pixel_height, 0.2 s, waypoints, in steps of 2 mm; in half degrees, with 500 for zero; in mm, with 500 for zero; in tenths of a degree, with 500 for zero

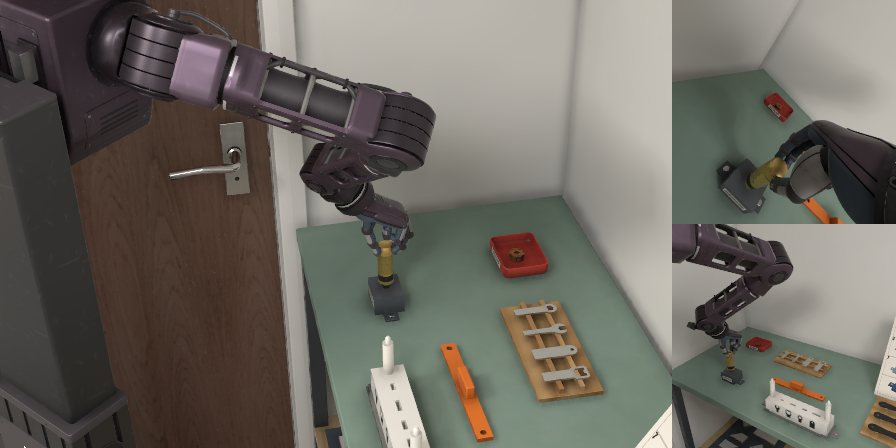R 39 1065 1469, 0 100 0, 96 0 26, 16, tips 9 24 104, 19 55 105, 5 52 105, -8 36 47, -18 35 43. Base. Camera 2041, -2 57 82, 100 4 0

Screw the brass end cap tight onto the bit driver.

R384246488499526500484t509524491i498483494m500491496r500500500l500500500 B500500500
